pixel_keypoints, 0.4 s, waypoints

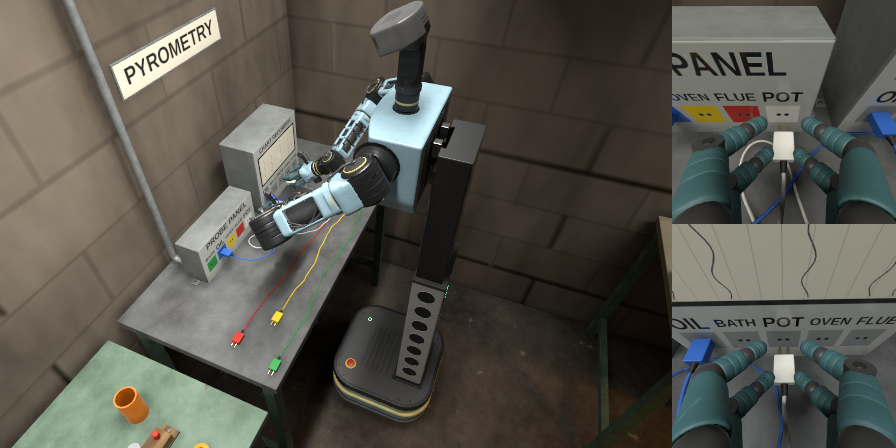R -173 -180 1693, -74 19 64, 40 -64 65, 33, tips 19 -25 131, 19 24 131, -19 18 131, -19 -17 131. L -268 -21 1531, -75 19 63, 40 -64 66, 33, tips 19 25 131, 19 -25 131, -19 -18 131, -19 17 131. Base. Camera 1988, -1 -71 -70

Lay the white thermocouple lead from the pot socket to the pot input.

R476418500451437498458424502t500501500i500500500m500477490r500523490 L446479500426484498420496502t500499501i500500500m500523490r500477490 B501500500
